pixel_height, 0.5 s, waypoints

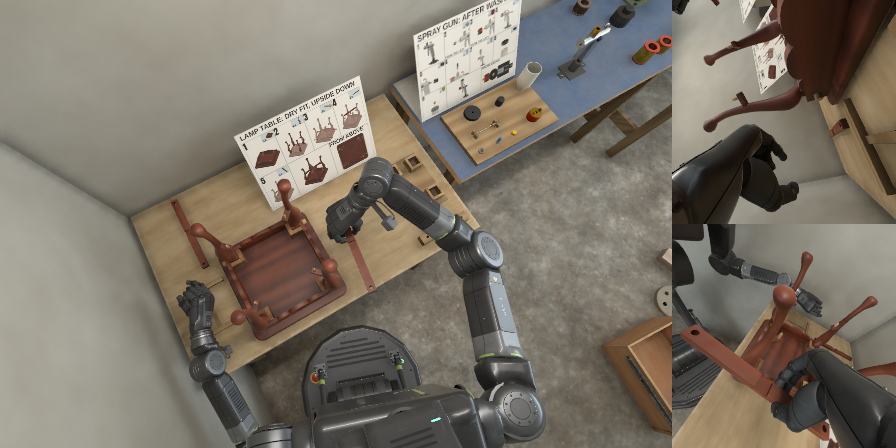R 32 936 276, 16 98 -7, -90 12 -41, 16, tips 15 28 124, 24 60 126, 7 59 126, -10 42 56, -22 42 51. L -427 1049 142, -79 24 56, -51 24 -83, 20, tips 15 -22 124, 15 -72 125, 7 -43 74, -10 -41 66, -21 -39 59. Base. Camera 1181, 0 95 31, 100 0 0

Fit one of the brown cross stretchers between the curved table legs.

R327237374491513505486t504529489i497485494m499486493r500500500l500500501 L185290132500500500501t500500500i500501500m500500500r500500500l500500499
